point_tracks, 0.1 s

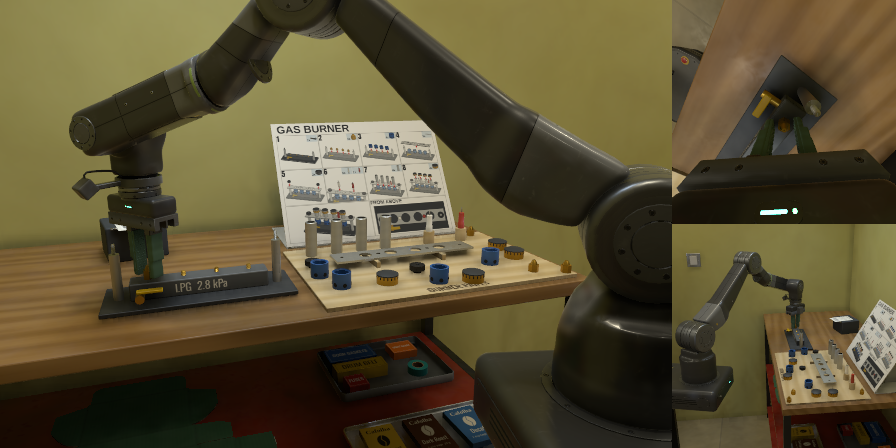R -305 72 831, 1 97 24, -85 -11 51, 27. Base. Camera 325, -1 -97 -24
0: (139.7, 194.6, 0.802)
1: (157.2, 269.4, 0.819)
2: (137.9, 264.8, 0.843)
base: (0.000, 0.000, 0.000)

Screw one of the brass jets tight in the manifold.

0: (139.3, 195.2, 0.802)
1: (161.2, 268.0, 0.829)
2: (133.2, 267.5, 0.833)
